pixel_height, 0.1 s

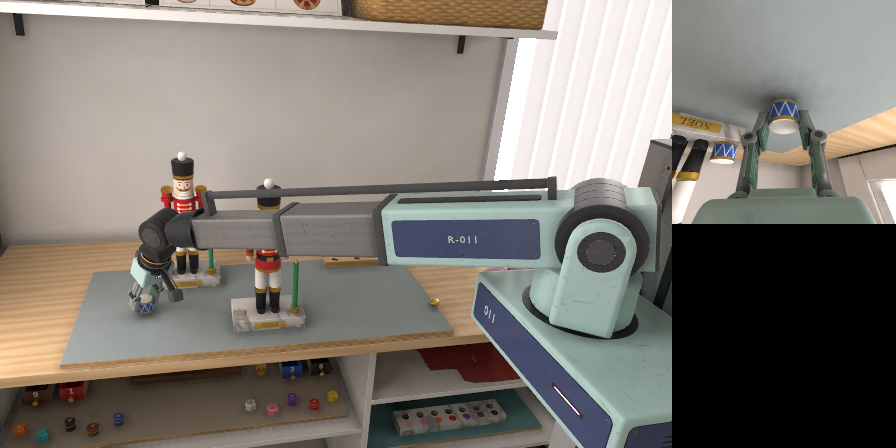R -398 658 1069, -32 91 28, -65 0 -76, 37. Base. Camera 705, 2 38 92, 100 -6 0

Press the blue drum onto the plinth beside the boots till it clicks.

R151290072500519500464
